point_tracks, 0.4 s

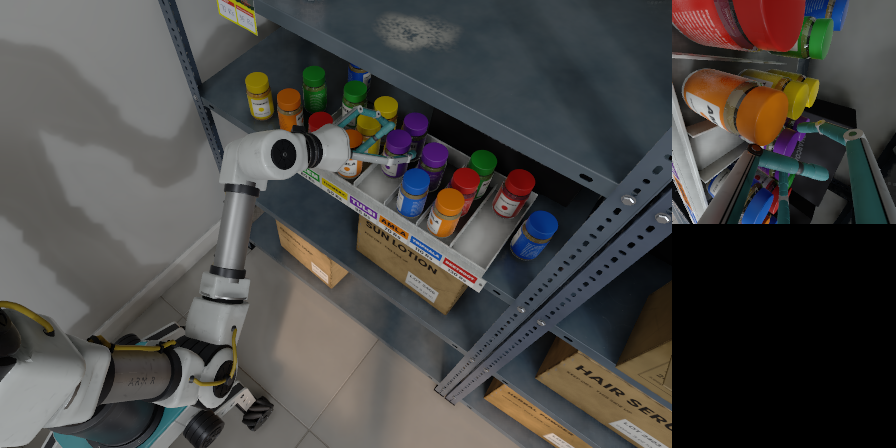R 105 -167 907, 72 -20 66, 51 -49 -70, 83, tips 0 54 154, 25 15 199, -53 30 199. Base. Camera 1573, 0 -52 -85
0: (345.1, 145.2, 0.827)
1: (372.5, 155.4, 0.943)
2: (402.9, 123.6, 0.871)
3: (0.000, 0.054, 0.154)
4: (0.025, 0.015, 0.199)
5: (-0.053, 0.030, 0.199)
base: (0.000, 0.000, 0.000)

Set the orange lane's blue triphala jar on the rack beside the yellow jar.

0: (354.4, 154.2, 0.769)
1: (374.0, 171.8, 0.891)
2: (411.3, 138.5, 0.831)
